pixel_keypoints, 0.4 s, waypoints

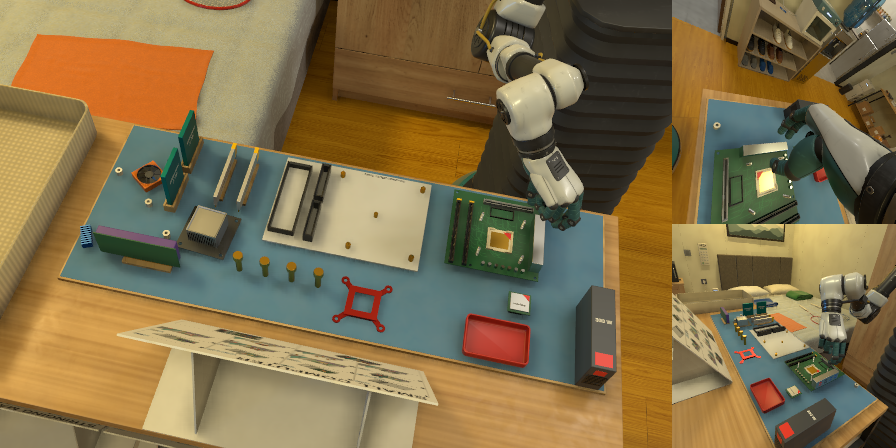R 365 -25 1221, -5 55 83, 71 61 -36, 40, tips 15 19 124, 24 74 125, 6 74 125, -10 40 66, -21 39 60. Base. Camera 1113, 5 -55 -83

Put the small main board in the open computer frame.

R734422510694476504730493514t500499500i500500500m500500500r500500500l500500500 B500500500
